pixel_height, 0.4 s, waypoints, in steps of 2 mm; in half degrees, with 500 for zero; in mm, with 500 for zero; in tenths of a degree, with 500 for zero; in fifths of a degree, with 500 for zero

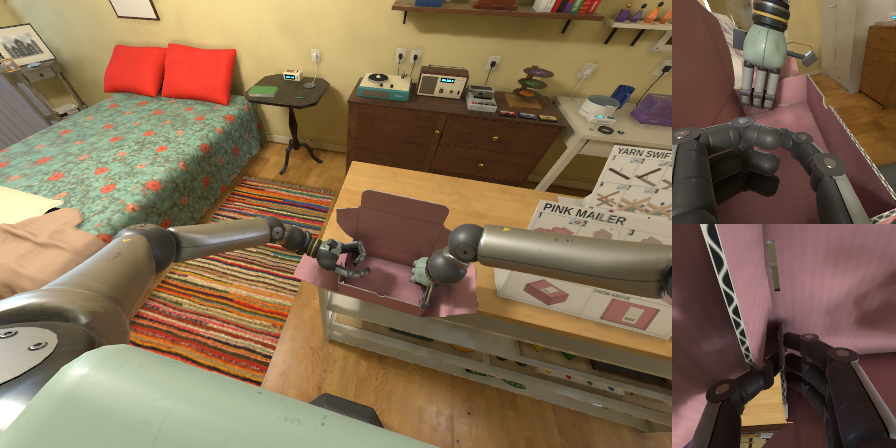R 269 677 374, 13 91 40, -95 0 32, 0, tips 0 -9 144, 23 7 147, 0 7 146, -23 7 146. L 85 637 374, 92 22 -33, -38 26 -89, 0, tips 0 0 145, 23 -11 108, 0 -12 108, -23 -11 108. Base. Head 15 49. Camera 1533, 0 76 65, 100 0 0

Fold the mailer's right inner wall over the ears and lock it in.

R423276426499500500500t500511495i500490495m500496498r500497499 L364269443500499499500t500501501i500500500m500500500r500500500 B500500500
